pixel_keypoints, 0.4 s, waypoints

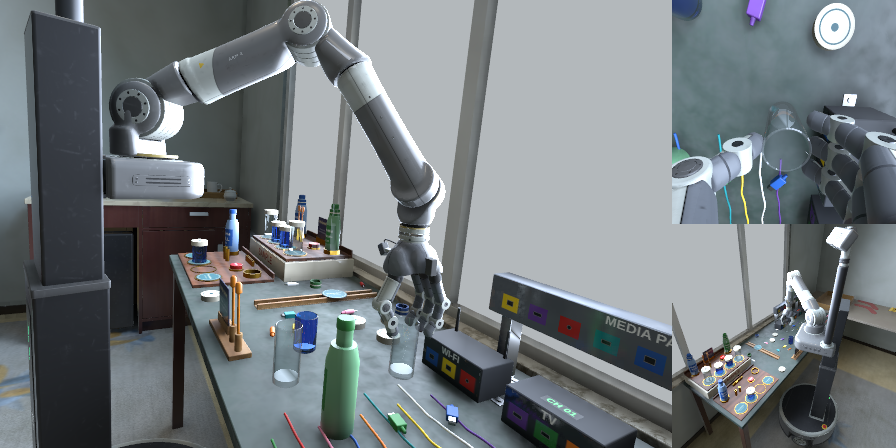R 144 204 784, -5 98 17, 88 -4 47, 47, tips 0 -34 175, 30 33 177, 0 36 178, -30 33 177. Base. Camera 421, 8 -98 -15

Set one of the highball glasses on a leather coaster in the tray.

R573558502558645507578639498t500508499i500497499m500490498r500497499 B500500500
